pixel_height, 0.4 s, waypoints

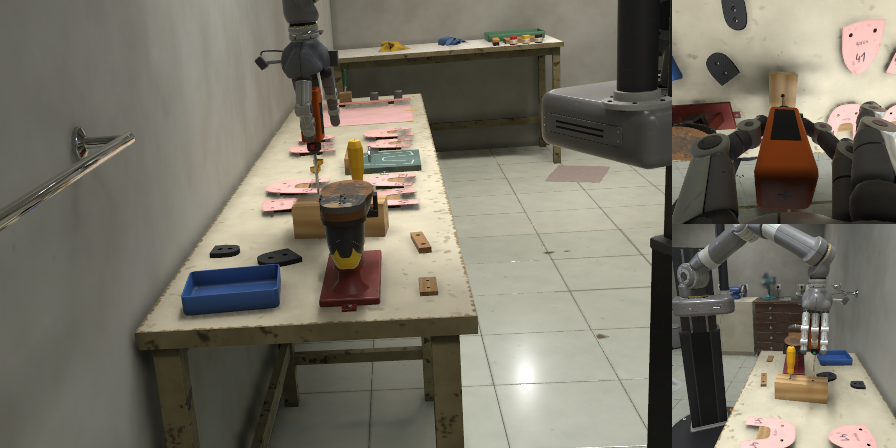R -71 291 1726, 0 100 2, 17 -2 98, 35, tips 0 -30 175, 30 106 172, 0 28 178, -30 95 176. Base. Camera 518, -2 28 96, 100 8 0

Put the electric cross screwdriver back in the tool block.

R312136206500500500485t500524491i500503498m500463484r500500500 B500500500
